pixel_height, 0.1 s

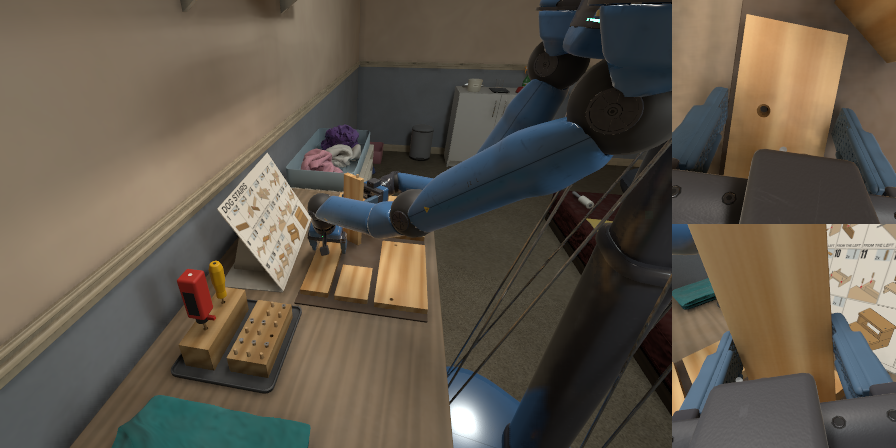R 60 521 1001, -72 0 -70, -70 0 72, 72. L -23 647 920, 8 90 43, 98 0 -19, 88. Base. Camera 681, 0 52 85, 100 0 0

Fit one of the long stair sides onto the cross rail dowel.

R353201157500500499490 L328248026500500500500 B500500500
